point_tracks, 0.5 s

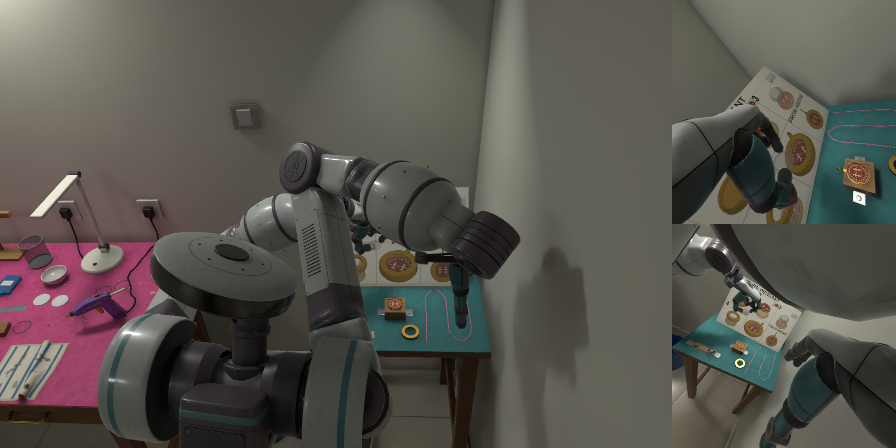R 252 138 1049, 7 79 60, 19 -60 77, 119, tips 21 -14 152, 30 130 154, 6 130 155. L 110 62 1497, 13 76 64, -79 46 -40, 17, tips 25 -32 134, 26 -83 135, 8 -55 82. Base. Camera 1145, -8 -79 -60
0: (465.2, 245.8, 0.977)
1: (460.3, 317.5, 0.996)
2: (460.9, 268.5, 1.103)
3: (0.021, -0.014, 0.152)
4: (0.030, 0.130, 0.154)
5: (0.006, 0.130, 0.155)
10: (369.9, 212.2, 1.420)
11: (368.4, 247.7, 1.489)
12: (378.2, 241.5, 1.504)
13: (0.025, -0.032, 0.134)
14: (0.026, -0.083, 0.135)
15: (0.008, -0.055, 0.082)
base: (0.000, 0.000, 0.000)

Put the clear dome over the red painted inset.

0: (465.1, 245.9, 0.977)
1: (460.3, 317.6, 0.996)
2: (460.9, 268.5, 1.103)
10: (383.8, 254.8, 1.419)
11: (382.0, 288.4, 1.487)
12: (387.0, 284.4, 1.498)
13: (0.025, -0.037, 0.132)
14: (0.026, -0.080, 0.134)
15: (0.008, -0.055, 0.081)
